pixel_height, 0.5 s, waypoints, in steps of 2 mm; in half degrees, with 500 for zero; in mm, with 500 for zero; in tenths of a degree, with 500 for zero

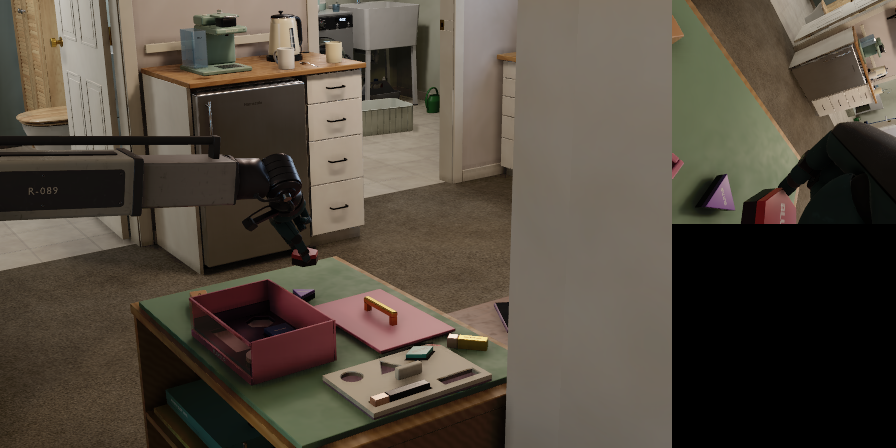R -89 620 1778, 39 90 17, -37 -2 93, 22, tips 15 17 122, 16 75 123, 7 32 70, -8 28 64, -17 31 57. Base. Camera 1554, -1 30 95, 100 3 0

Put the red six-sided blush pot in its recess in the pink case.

R259269465500430501485t501514498i501486498m500500501r500500500l500500500 B500500500
